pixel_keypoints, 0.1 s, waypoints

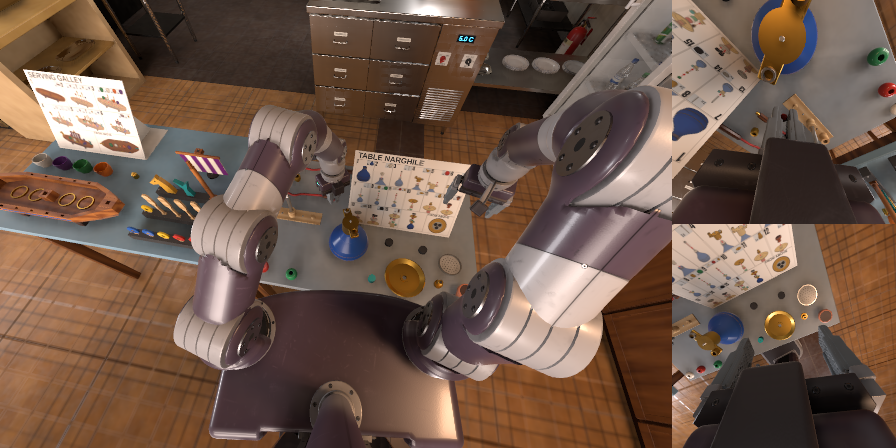R 334 -50 642, 5 37 93, 92 35 -20, 94. L -9 -87 856, 0 48 88, -89 41 -22, 10. Base. Camera 933, 0 -49 -87

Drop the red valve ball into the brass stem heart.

R655431500608458500654481500 L504427488501464490506461487 B500500500
